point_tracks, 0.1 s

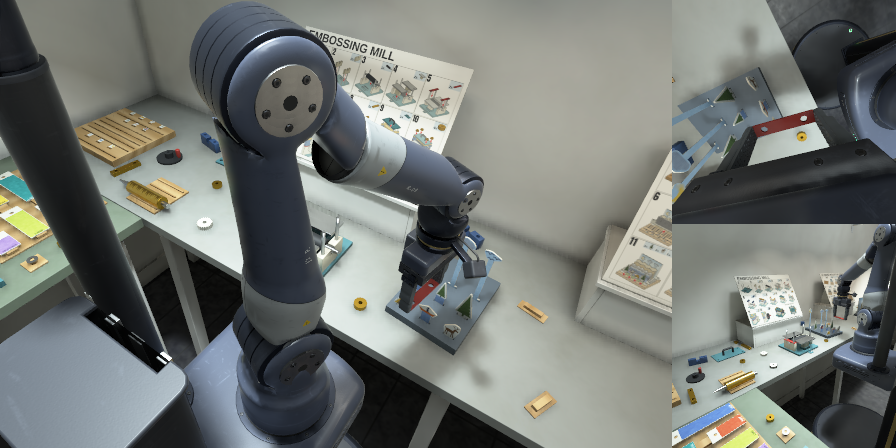R 151 116 735, -4 75 66, -71 45 -55, 83. Base. Camera 702, 5 -75 -66
0: (434.8, 239.8, 0.655)
1: (437.9, 274.0, 0.763)
2: (402.8, 305.4, 0.706)
base: (0.000, 0.000, 0.000)

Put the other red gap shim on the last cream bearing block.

0: (404.6, 215.2, 0.677)
1: (407.9, 251.9, 0.785)
2: (378.2, 279.6, 0.730)
